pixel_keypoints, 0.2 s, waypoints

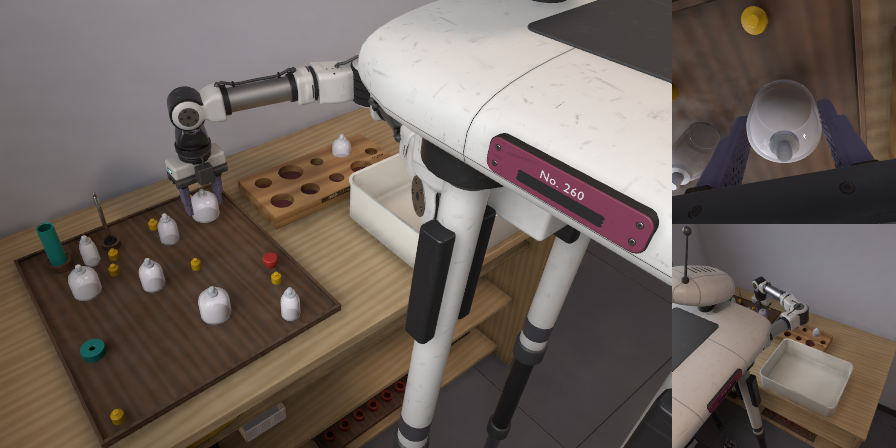R -280 -44 1165, -1 76 65, 80 -39 47, 57. Base. Camera 1528, 1 -77 -64

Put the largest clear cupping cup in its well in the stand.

R367373494361454496389439492 B500500500
